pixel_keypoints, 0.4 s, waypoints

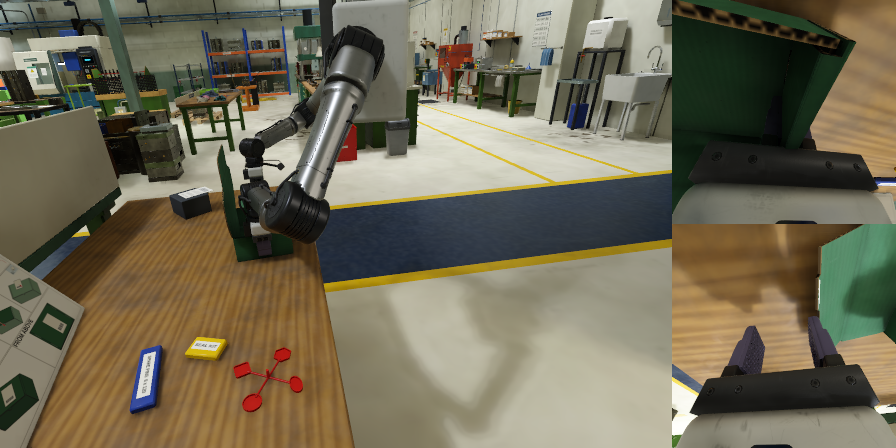R -307 -129 1416, 7 93 36, 22 34 -91, 56. L -212 76 1056, 6 90 42, 22 40 -89, 9. Base. Camera 1332, -6 -90 -43

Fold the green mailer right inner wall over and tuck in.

R419417524423455529424465524 L423483503430541507429536500 B500500500
